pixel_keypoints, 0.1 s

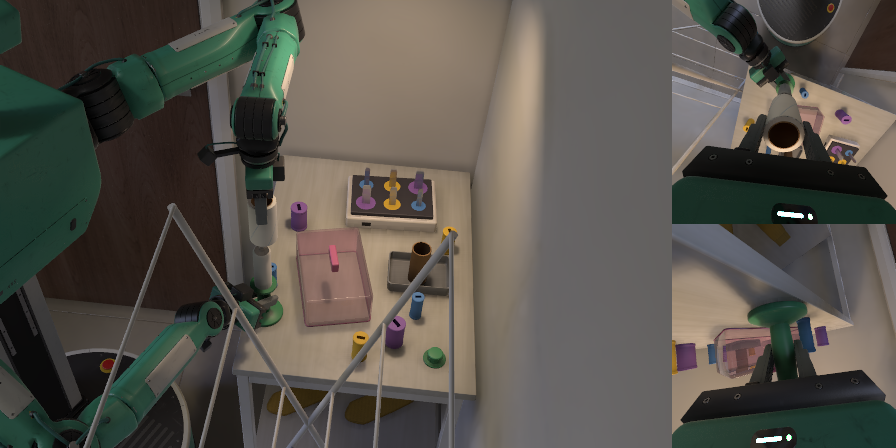R -150 154 1632, 53 -15 83, -78 -47 42, 29. L -140 -32 1438, -3 70 71, -7 -71 70, 51. Base. Camera 1334, 3 -70 -72

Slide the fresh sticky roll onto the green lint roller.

R393626500433609503426602496 L422422517423474515424510518 B500500500
